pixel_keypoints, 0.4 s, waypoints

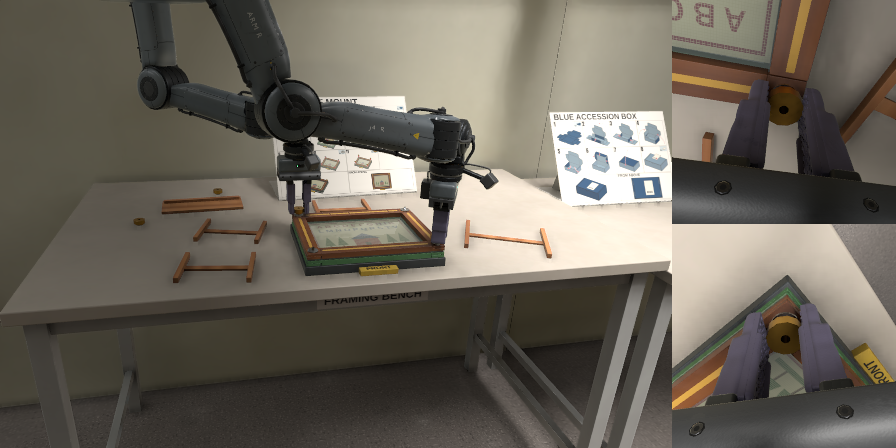R 217 22 1092, -3 93 36, -29 34 -89, 25. L -88 -39 1225, -3 93 37, -98 6 -21, 24. Base. Camera 485, 3 -93 -37

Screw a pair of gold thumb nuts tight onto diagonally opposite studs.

R607433498605514483596516514 L462400501459473510465476492 B500500500
